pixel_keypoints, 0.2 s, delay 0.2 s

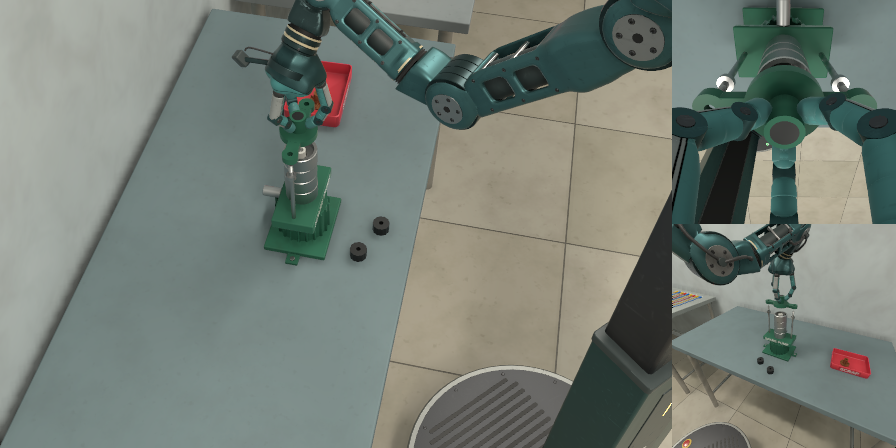R -65 -178 1482, 0 60 80, 67 -59 45, 22, tips 0 -19 151, 17 10 151, -17 10 152. Base. Camera 1363, 0 -61 -79

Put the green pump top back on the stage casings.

R460272506457356508468344503t500520490i474487484m526487484 B500500500
